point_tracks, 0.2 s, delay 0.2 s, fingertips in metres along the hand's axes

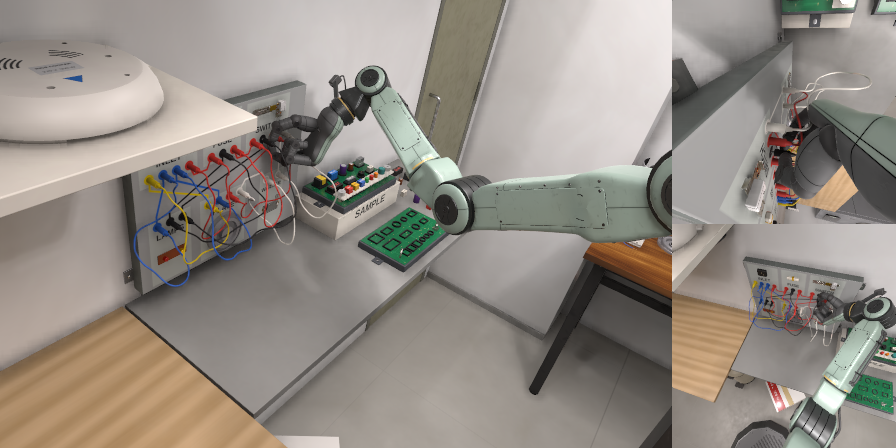R -149 -175 1130, -96 11 -28, -5 86 50, 0, tips 20 43 128, 26 67 132, 8 54 77, -14 51 68. Base. Camera 790, 13 -82 -55
0: (319.6, 139.5, 1.163)
1: (266.7, 138.7, 1.125)
2: (266.9, 147.3, 1.135)
3 thumb: (0.020, 0.043, 0.128)
4 index: (0.026, 0.067, 0.132)
5 middle: (0.008, 0.054, 0.077)
6 ring: (-0.014, 0.051, 0.068)
base: (0.000, 0.000, 0.000)

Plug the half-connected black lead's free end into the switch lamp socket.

0: (317.2, 138.8, 1.166)
1: (264.4, 137.8, 1.128)
2: (264.6, 146.5, 1.138)
3 thumb: (0.026, 0.069, 0.113)
4 index: (0.031, 0.041, 0.113)
5 middle: (0.008, 0.054, 0.076)
